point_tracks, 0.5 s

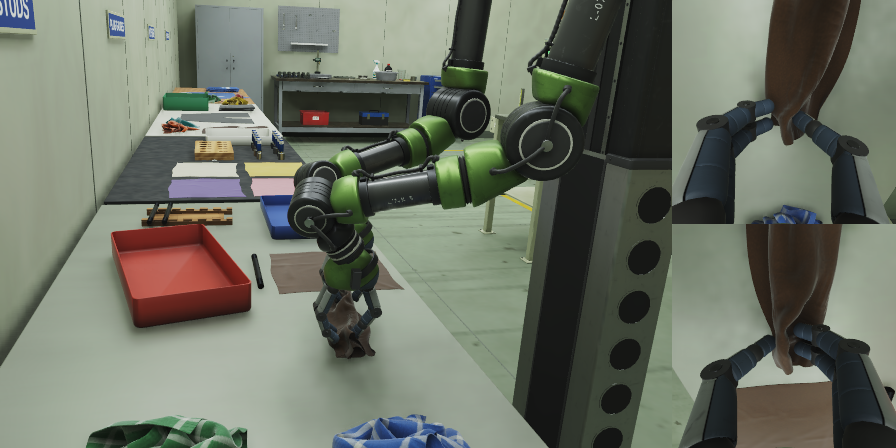R 22 139 1164, -6 98 20, -98 -2 -19, 19, tips 0 -17 144, 12 19 146, -12 18 146. L 15 183 1004, -9 93 36, 98 2 19, 20, tips 0 18 144, 12 -19 145, -12 -19 146. Base. Camera 1316, 4 -96 -29
0: (349.7, 233.9, 1.140)
1: (355.6, 293.1, 1.168)
2: (336.5, 293.2, 1.160)
3: (0.000, -0.017, 0.144)
4: (0.012, 0.019, 0.146)
5: (-0.012, 0.018, 0.146)
10: (350.8, 266.6, 0.961)
11: (355.4, 329.9, 1.008)
12: (332.4, 330.2, 1.000)
13: (0.000, 0.018, 0.144)
14: (0.012, -0.019, 0.145)
15: (-0.012, -0.019, 0.146)
base: (0.000, 0.000, 0.000)

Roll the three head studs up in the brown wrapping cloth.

0: (354.6, 232.1, 1.141)
1: (365.2, 291.5, 1.170)
2: (335.0, 291.2, 1.158)
3: (0.000, -0.030, 0.145)
4: (0.012, 0.028, 0.147)
5: (-0.012, 0.029, 0.146)
10: (351.7, 264.6, 0.959)
11: (361.8, 328.1, 1.007)
12: (327.1, 328.4, 0.996)
13: (0.000, 0.030, 0.146)
14: (0.012, -0.028, 0.146)
15: (-0.012, -0.028, 0.146)
